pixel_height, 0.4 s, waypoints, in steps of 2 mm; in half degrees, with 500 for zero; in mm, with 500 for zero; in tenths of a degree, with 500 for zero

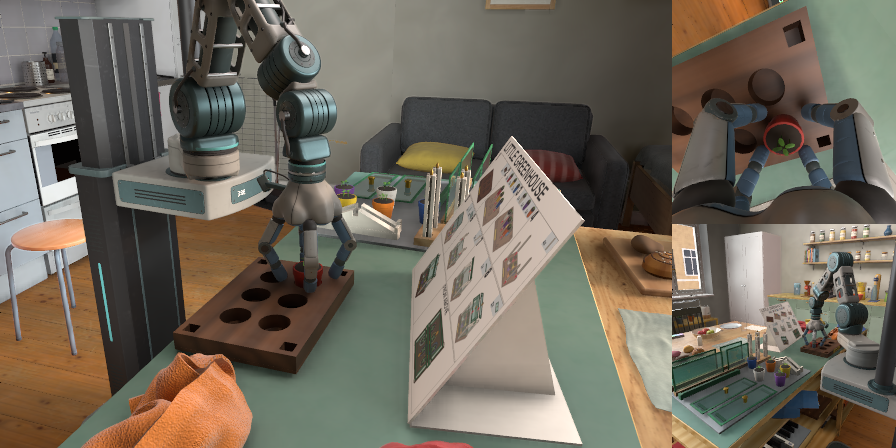R -43 383 811, 0 100 0, 99 0 13, 68, tips 0 -43 157, 44 0 158, 0 43 158, -44 0 158. Base. Camera 1234, 0 35 94, 100 -1 0

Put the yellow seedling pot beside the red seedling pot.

R308239451500497500496t500502499i496500499m500496499r504500499 B500500500
